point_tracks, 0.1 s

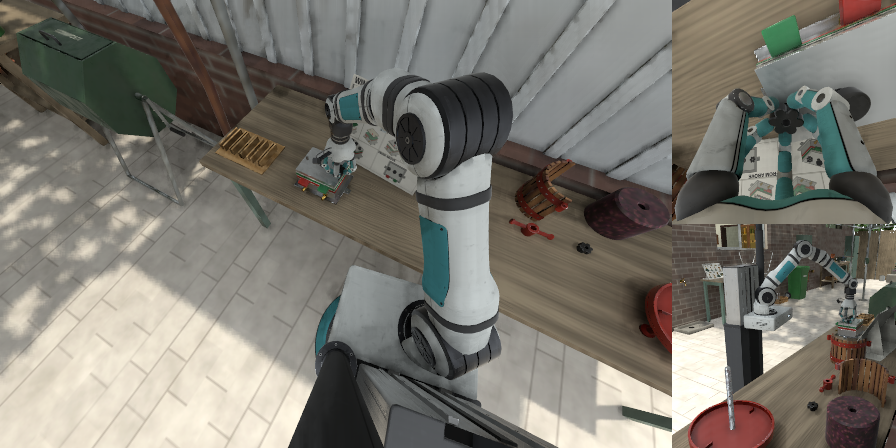R 13 -201 827, 0 44 90, 22 -88 43, 35, tips 0 -23 146, 23 -12 146, 21 20 146, -13 20 145, -22 -4 144. Base. Camera 778, 0 -43 -90
0: (339.1, 144.2, 0.720)
1: (336.9, 174.5, 0.816)
2: (340.1, 163.0, 0.839)
3: (0.000, -0.023, 0.146)
4: (0.023, -0.012, 0.146)
5: (0.021, 0.020, 0.146)
6: (-0.013, 0.020, 0.145)
7: (-0.022, -0.004, 0.144)
base: (0.000, 0.000, 0.000)

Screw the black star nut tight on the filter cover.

0: (339.3, 142.6, 0.718)
1: (337.3, 171.7, 0.817)
2: (340.0, 163.0, 0.835)
5: (0.022, 0.020, 0.146)
6: (-0.012, 0.021, 0.145)
7: (-0.022, -0.003, 0.144)
base: (0.000, 0.000, 0.001)
